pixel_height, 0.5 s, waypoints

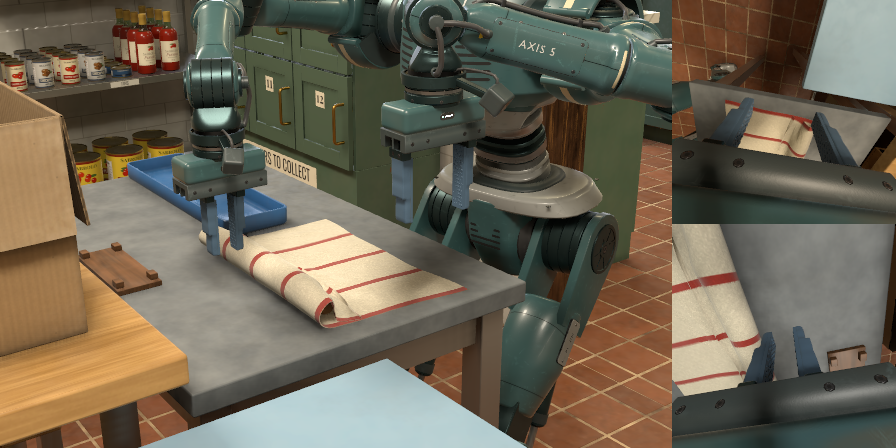R -155 441 1137, 1 100 0, -84 0 -54, 23. L 102 349 1004, 1 100 0, -85 0 -53, 69. Base. Camera 517, -1 35 94, 100 2 0

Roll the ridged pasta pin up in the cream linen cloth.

R228260048500500500500 L432203168500500500500
